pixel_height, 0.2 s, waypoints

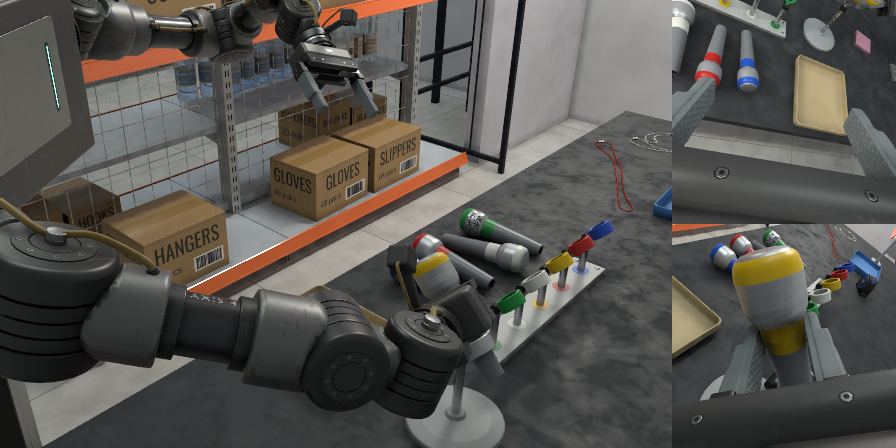R 136 470 674, 32 31 89, 79 -61 -8, 33. L 18 384 1122, 41 55 -73, -72 -29 -63, 110. Camera 646, 0 48 88, 100 0 0

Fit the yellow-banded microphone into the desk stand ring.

R458314165500500500467 L345106262500500500500
